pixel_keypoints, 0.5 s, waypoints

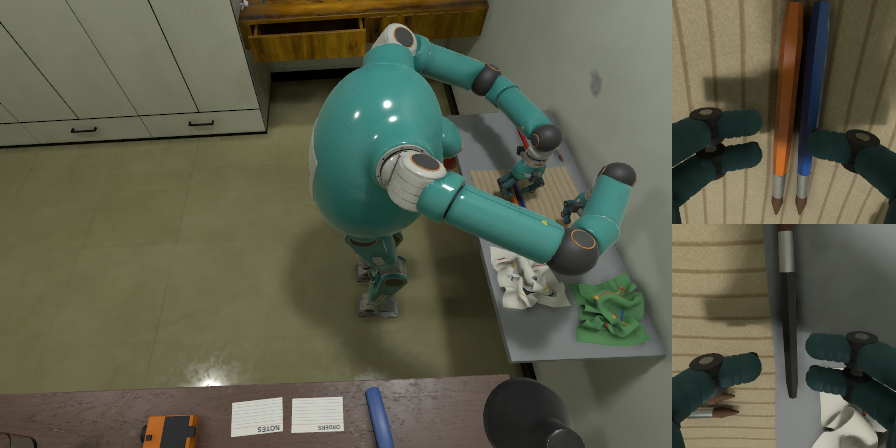R 664 16 1080, 5 53 85, 4 85 -53, 26, tips 0 -22 129, 12 21 131, -12 21 131. L 565 -98 1191, 5 54 84, 100 -6 -2, 27, tips 0 23 129, 12 -21 131, -12 -21 130. Base. Camera 1840, -5 -53 -85

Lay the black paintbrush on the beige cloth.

R752471500728499498732515502t500500500i500500499m500500499 L700385485694425486675427486t500500500i500500500m500500500
